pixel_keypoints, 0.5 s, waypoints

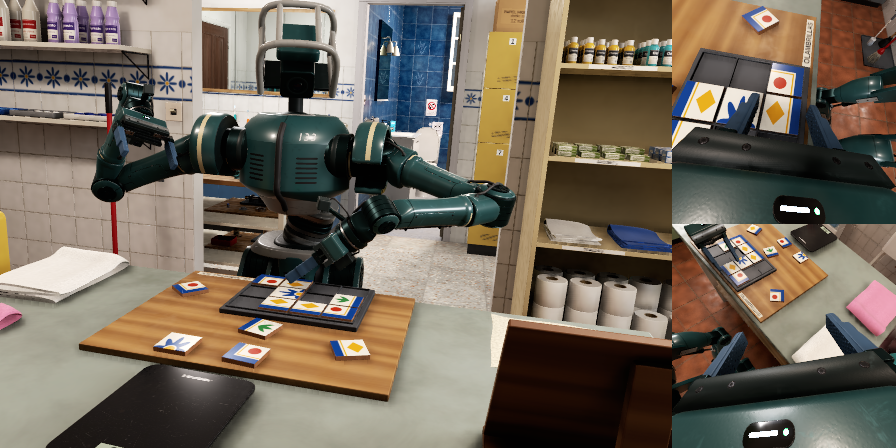R -421 -151 1254, 36 78 -52, -68 -17 -72, 110. L -77 99 1133, -78 56 27, 23 -13 96, 66. Base. Camera 413, 5 -97 -23

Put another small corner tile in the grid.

R305345500 L397504441394559468357569487
